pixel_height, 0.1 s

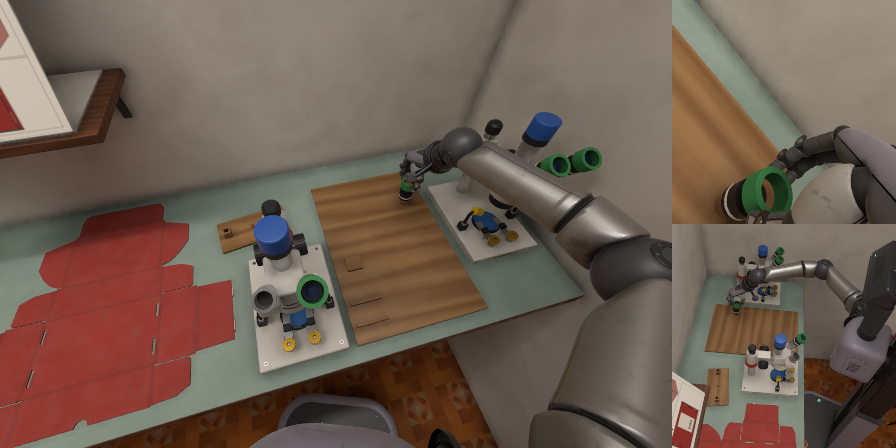R 181 501 491, 0 100 0, -27 0 96, 30, tips 13 17 105, 20 61 105, 5 59 105, -9 37 47. Base. Camera 589, 0 81 59, 100 0 0

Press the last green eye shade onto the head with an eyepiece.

R409181087500500500485t502521495i499488497m500492497r500500500 B500500500
